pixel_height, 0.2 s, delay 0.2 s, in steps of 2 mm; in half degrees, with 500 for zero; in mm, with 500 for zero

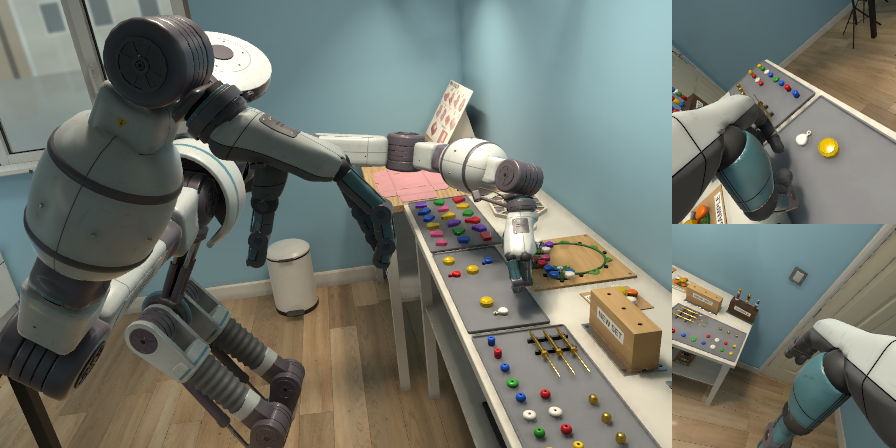R -55 246 543, 0 100 0, 99 0 -15, 119, tips 21 -14 152, 30 130 154, 6 130 155. L 332 648 1093, 0 100 0, 18 0 98, 14, tips 24 -34 134, 26 -82 136, 9 -54 92. Camera 1546, -5 37 93, 99 13 0

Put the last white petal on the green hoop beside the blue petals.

R316249650500500500500t500500500i500500500m500500500 L506304439500523500501t500500500i500500500m500500500
